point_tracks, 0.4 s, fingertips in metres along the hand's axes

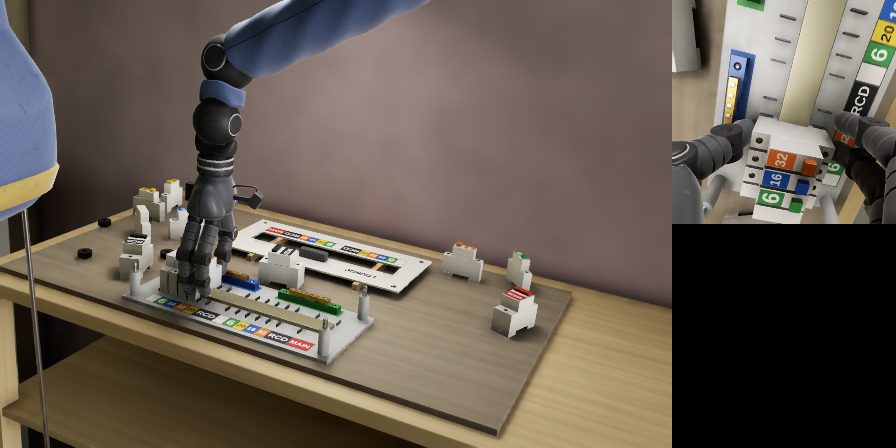R -214 81 1335, -9 94 34, -28 30 -91, 70, tips 0 -38 178, 15 56 178, -15 53 179. Base. Camera 598, 8 -94 -33
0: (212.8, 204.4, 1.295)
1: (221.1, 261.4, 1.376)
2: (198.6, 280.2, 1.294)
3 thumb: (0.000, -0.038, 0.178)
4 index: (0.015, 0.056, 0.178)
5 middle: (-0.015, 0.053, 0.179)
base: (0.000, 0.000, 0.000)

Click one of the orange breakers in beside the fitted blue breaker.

0: (212.4, 203.2, 1.293)
1: (222.0, 259.6, 1.378)
2: (197.7, 280.0, 1.289)
3 thumb: (0.000, -0.042, 0.178)
4 index: (0.015, 0.059, 0.178)
5 middle: (-0.015, 0.057, 0.179)
